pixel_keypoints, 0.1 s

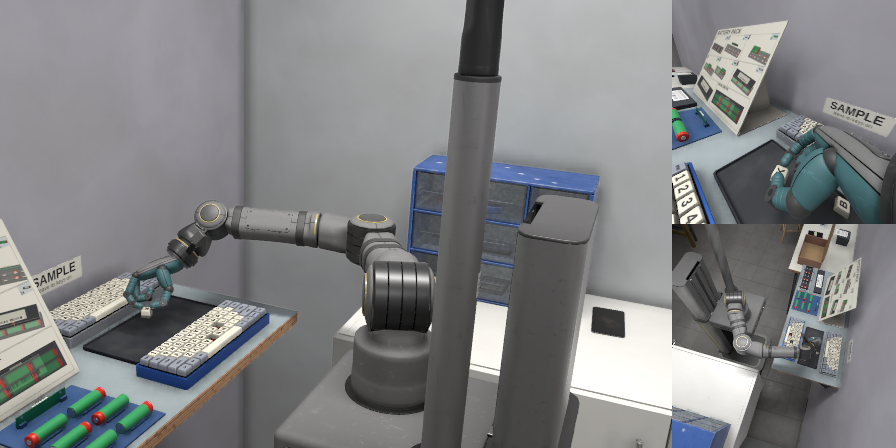R -351 160 1343, -3 94 -35, -100 -4 -1, 5, tips 15 26 90, 15 50 92, 6 36 58. Base. Camera 635, 4 -95 -31

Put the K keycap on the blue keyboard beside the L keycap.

R330533507316624507306622512t500503499i500498499m500500500 B500500500
